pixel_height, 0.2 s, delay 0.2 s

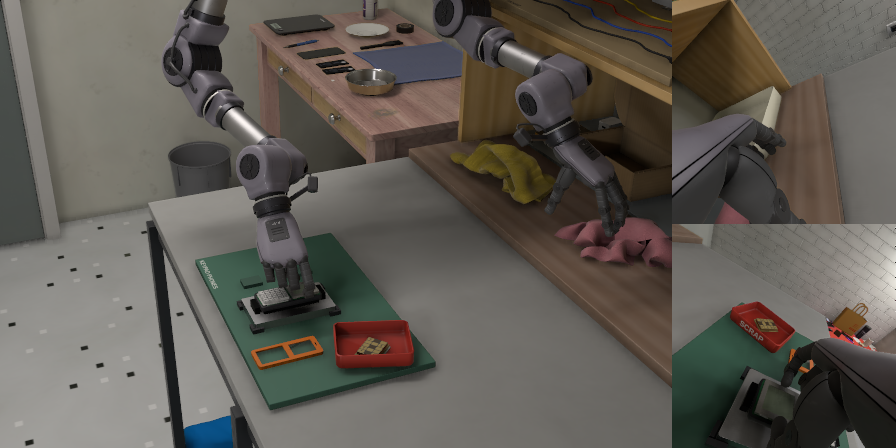R -69 845 1310, 11 99 0, 24 -3 -97, 21, tips 15 22 108, 23 70 110, 5 45 64, -12 42 56, -28 39 51. L 420 749 1390, 0 100 -1, -77 1 64, 96, tips 15 12 123, 26 -105 124, 5 -106 125, -16 -106 122, -40 -102 103. Base. Camera 890, 0 48 88, 100 1 0

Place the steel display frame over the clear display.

R299290045500500500502t500498500i500501500m500500500r500500501l500500500 B500500500
